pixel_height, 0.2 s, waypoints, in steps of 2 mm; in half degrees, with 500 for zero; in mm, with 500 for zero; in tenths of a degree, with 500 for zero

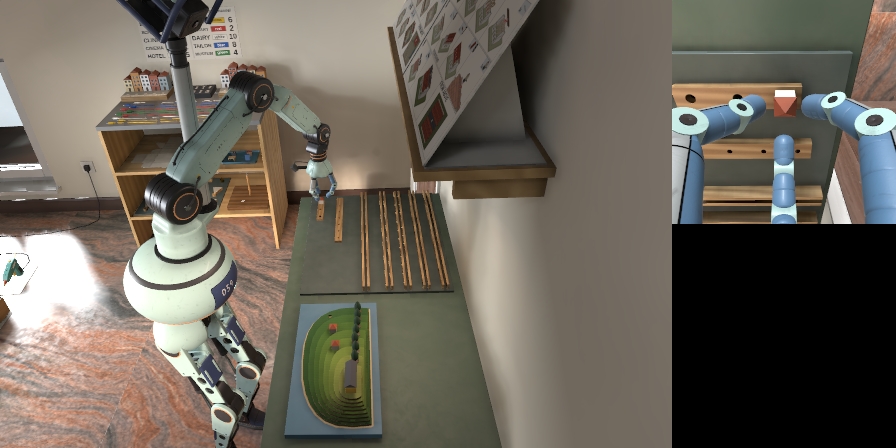R -112 1012 1646, -1 100 0, 53 0 85, 33, tips 0 -25 147, 21 12 147, -21 12 147. Base. Camera 1909, -3 57 82, 100 6 0

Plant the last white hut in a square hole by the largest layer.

R321194447500500500499t500501500i500500499m500500499
